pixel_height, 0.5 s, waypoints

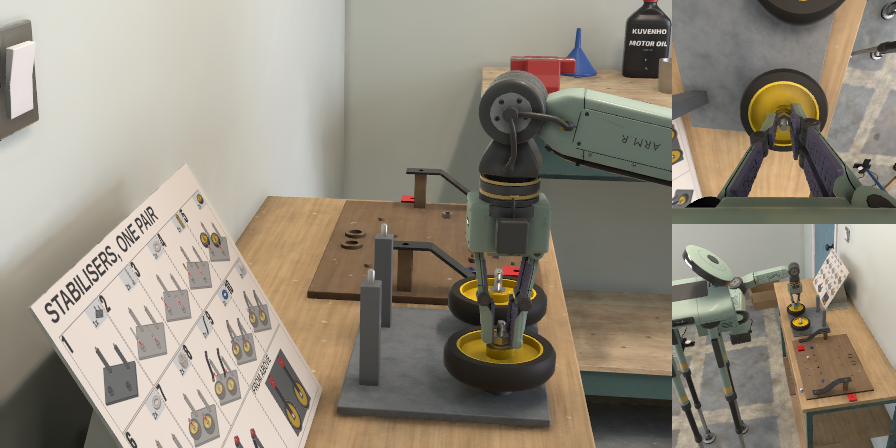R 185 461 1090, 0 100 0, 100 0 -3, 16. Base. Camera 551, 0 30 95, 100 0 0

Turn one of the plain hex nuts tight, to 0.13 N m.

R500324090500624500491 B500500500
